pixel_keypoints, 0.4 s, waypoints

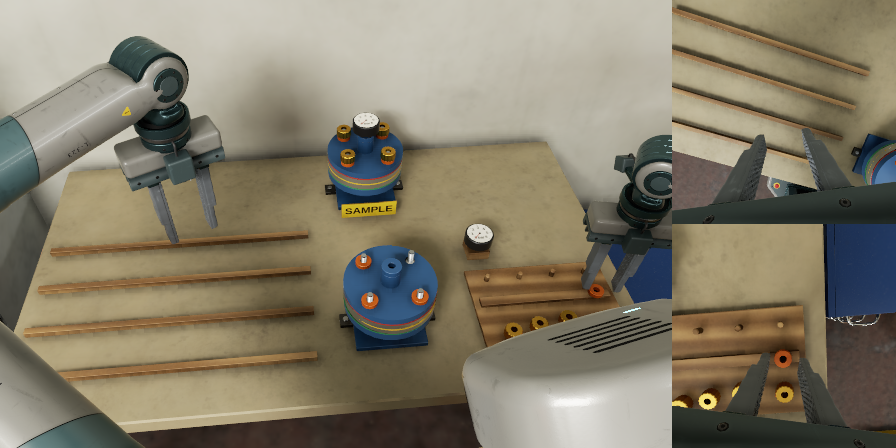R 457 98 989, 1 69 73, 99 9 -10, 39. L -216 2 861, 1 69 73, 86 -37 34, 50. Camera 1688, -1 -69 -73

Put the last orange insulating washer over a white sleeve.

R787515501745582501780588501 L339409500378487501332515499
